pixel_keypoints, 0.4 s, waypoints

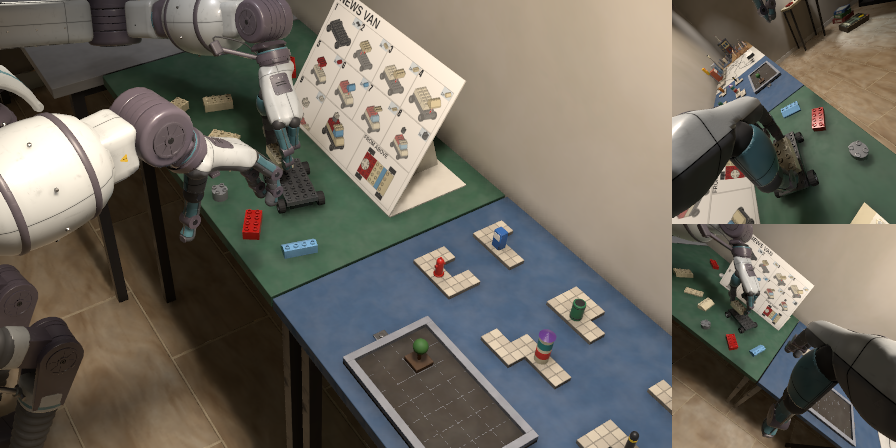R -166 -20 1291, -2 74 67, 75 -43 50, 119, tips 21 -14 152, 30 130 154, 6 130 155. L -110 -141 1646, -2 73 68, -43 -62 66, 38, tips 22 -18 153, 22 -95 155, 9 -56 79. Camera 1103, 2 -74 -67

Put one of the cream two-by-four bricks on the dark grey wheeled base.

R385385500353508500427451500t500500500i500500500 L452342481450408480456428485t502478497i502520496m500500500
